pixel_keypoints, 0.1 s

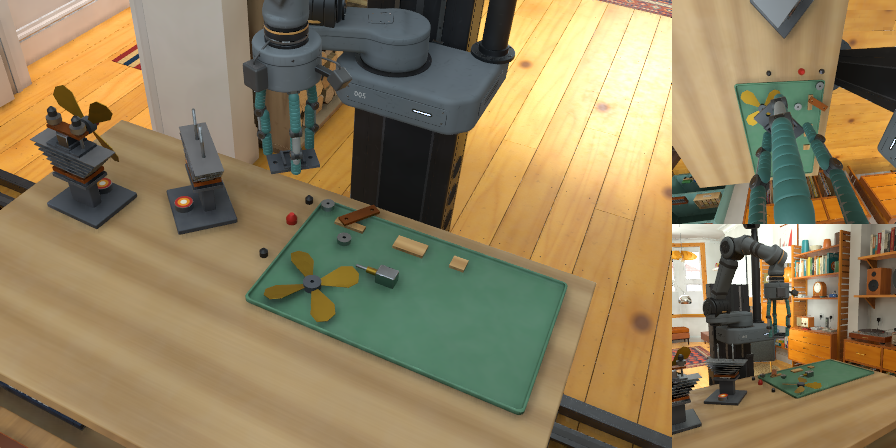R -73 -118 1120, -1 74 67, -24 -65 72, 64. Base. Camera 899, 3 -74 -67

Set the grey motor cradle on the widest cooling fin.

R432273513430390514440350511 B500500500
